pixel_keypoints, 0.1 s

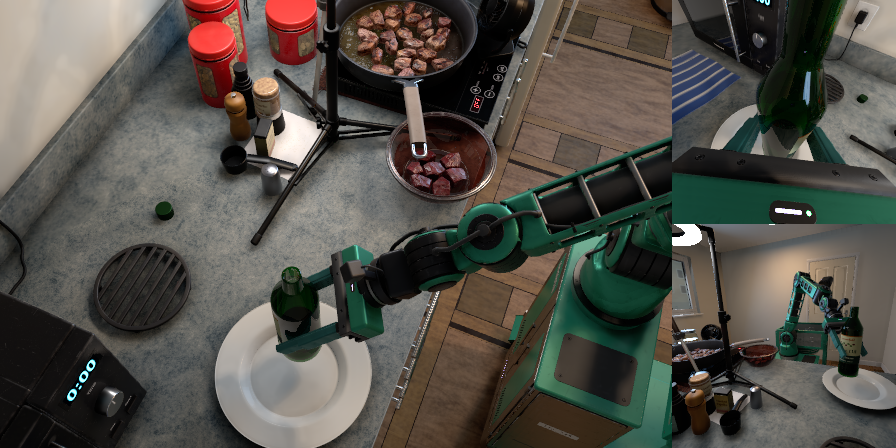R -80 155 988, -78 38 49, -10 -86 51, 71. Camera 1992, 0 -51 -86

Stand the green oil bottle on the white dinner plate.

R508607499450682501447610496
